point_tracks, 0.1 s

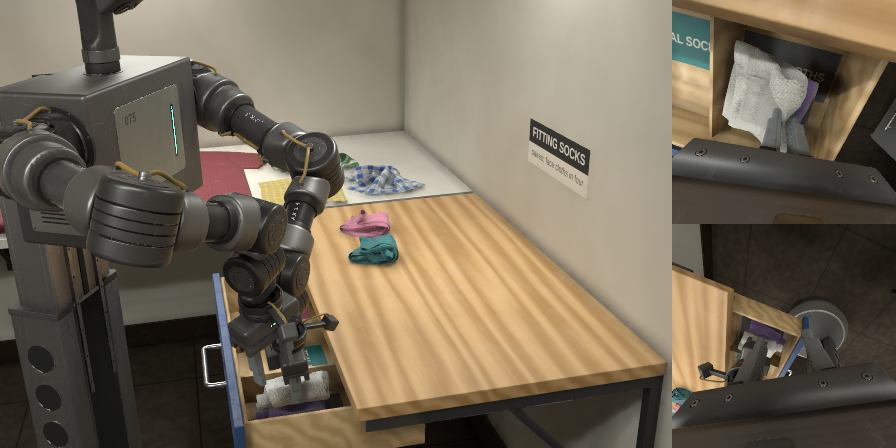R -102 235 1293, 9 83 54, -70 45 -56, 50. L -76 317 1503, 8 83 55, 22 52 -82, 9. Base. Camera 1608, -3 -93 -37
0: (262.1, 309.7, 1.227)
1: (288.2, 354.9, 1.312)
2: (256.7, 378.2, 1.273)
10: (288.4, 342.2, 1.438)
11: (296.7, 394.7, 1.491)
12: (293.9, 384.0, 1.516)
base: (0.000, 0.000, 0.000)

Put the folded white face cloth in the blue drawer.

0: (262.0, 309.8, 1.227)
1: (288.1, 355.0, 1.312)
2: (256.6, 378.3, 1.273)
10: (288.5, 341.6, 1.438)
11: (297.8, 398.1, 1.483)
12: (293.7, 382.4, 1.520)
